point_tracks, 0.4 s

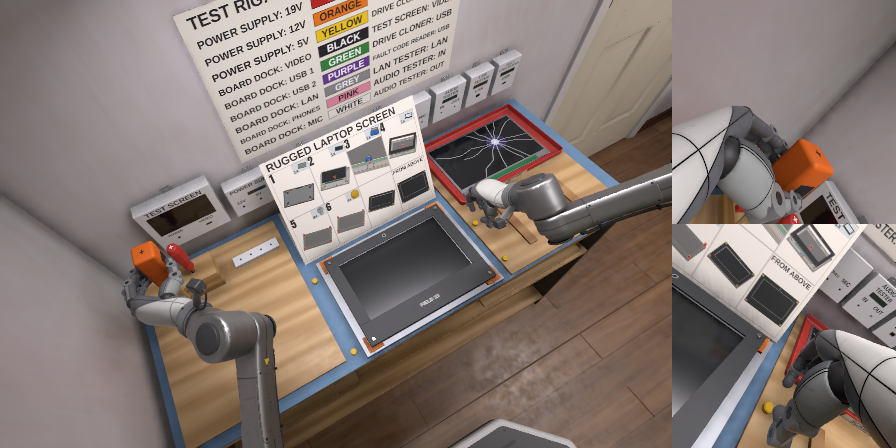R 370 -23 1001, 11 52 85, -47 -72 51, 13, tips 16 30 122, 18 71 123, 7 47 80, -11 43 72. L -352 85 738, -34 -60 72, 92 -37 13, 36, tips 14 -22 134, 24 -74 135, 7 -74 135, -11 -74 131. Base. Camera 1726, -10 -52 -85
0: (487.3, 186.5, 0.900)
1: (480.9, 218.8, 0.993)
2: (472.7, 209.9, 1.009)
3: (0.016, 0.030, 0.122)
4: (0.018, 0.071, 0.123)
5: (0.007, 0.047, 0.080)
6: (-0.011, 0.043, 0.072)
10: (152.2, 315.6, 0.652)
11: (166.4, 261.7, 0.742)
12: (137.9, 272.8, 0.735)
13: (0.014, -0.022, 0.134)
14: (0.024, -0.074, 0.135)
15: (0.007, -0.074, 0.135)
16: (-0.011, -0.074, 0.131)
base: (0.000, 0.000, 0.000)

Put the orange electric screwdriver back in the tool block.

0: (487.2, 186.5, 0.900)
1: (480.8, 218.8, 0.994)
2: (472.6, 209.9, 1.010)
4: (0.018, 0.071, 0.124)
5: (0.007, 0.047, 0.081)
10: (120.6, 300.2, 0.685)
11: (128.3, 253.3, 0.774)
12: (108.4, 262.6, 0.766)
13: (0.020, -0.067, 0.117)
14: (0.022, -0.049, 0.127)
15: (0.006, -0.061, 0.130)
16: (-0.011, -0.067, 0.129)
